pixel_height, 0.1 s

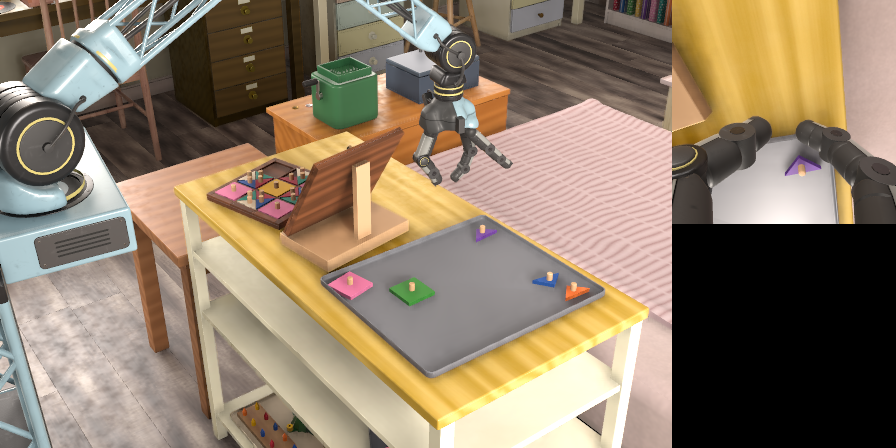R 201 879 1678, 0 100 0, 94 0 33, 20, tips 0 -23 175, 30 126 156, 0 21 178, -30 126 156. Base. Camera 983, -2 51 86, 100 4 0

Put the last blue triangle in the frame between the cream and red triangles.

R464183104500500500499t500500500i500502498m500500500r500502497 B500500500
